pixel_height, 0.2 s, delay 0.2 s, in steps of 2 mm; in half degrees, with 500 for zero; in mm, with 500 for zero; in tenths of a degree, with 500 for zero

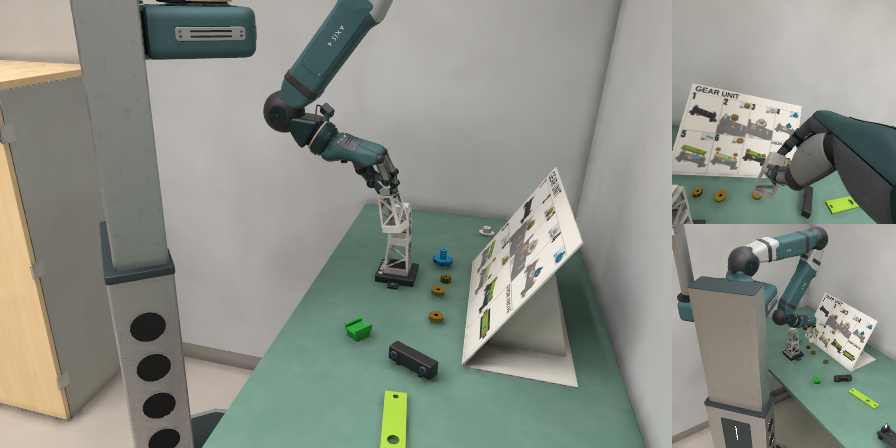R 100 325 952, 49 84 22, 73 -26 -64, 8, tips 15 31 124, 16 63 125, 7 45 63. Base. Camera 1355, 1 39 92, 100 -2 0

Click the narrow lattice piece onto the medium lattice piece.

R398164524501468518492t501513496i502488496m500500500 B500500500
